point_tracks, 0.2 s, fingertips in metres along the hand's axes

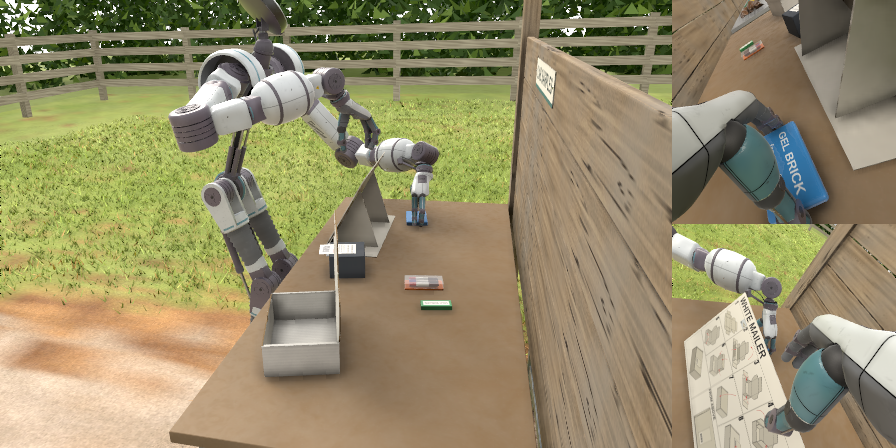R 68 -264 1889, 3 94 34, 85 -20 49, 80, tips 21 8 153, 30 108 154, 6 108 154. L 313 -33 2199, -4 94 35, 9 -34 93, 119, tips 21 18 149, 30 -130 153, 6 -129 154. Base. Camera 758, -3 -94 -34
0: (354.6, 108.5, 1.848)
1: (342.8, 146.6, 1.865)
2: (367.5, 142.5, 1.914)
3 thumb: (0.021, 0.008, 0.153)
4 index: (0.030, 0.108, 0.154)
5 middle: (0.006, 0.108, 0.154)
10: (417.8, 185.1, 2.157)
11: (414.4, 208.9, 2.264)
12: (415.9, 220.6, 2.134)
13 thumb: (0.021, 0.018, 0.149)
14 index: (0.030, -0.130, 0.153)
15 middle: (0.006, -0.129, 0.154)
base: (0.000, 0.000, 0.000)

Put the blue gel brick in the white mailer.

0: (354.6, 108.5, 1.848)
1: (342.8, 146.6, 1.865)
2: (367.6, 142.5, 1.914)
5 middle: (0.006, 0.109, 0.154)
10: (417.9, 185.0, 2.157)
11: (414.4, 209.1, 2.260)
12: (415.9, 220.1, 2.137)
13 thumb: (0.021, 0.007, 0.153)
14 index: (0.030, -0.121, 0.156)
15 middle: (0.006, -0.123, 0.155)
